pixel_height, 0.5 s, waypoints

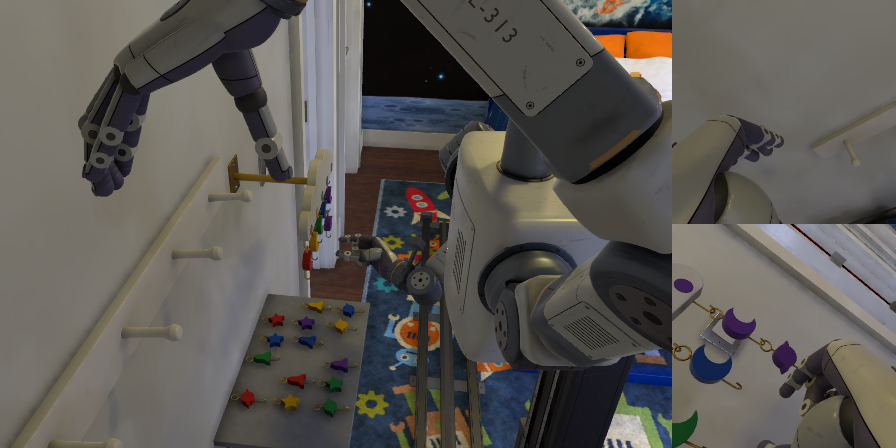R 16 823 1201, -99 -6 11, 11 2 99, 27, tips 15 18 125, 15 76 126, 6 44 73, -10 40 63, -22 39 57. L -100 199 395, 0 100 0, 100 0 -1, 96, tips 15 12 123, 21 -106 124, 4 -106 125, -13 -107 122, -28 -104 102. Base. Camera 1120, 0 53 85, 100 0 0

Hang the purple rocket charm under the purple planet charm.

R347308153497493428499t500500500i500500500m500500501r500500503l500500502 L196165921 B500500500
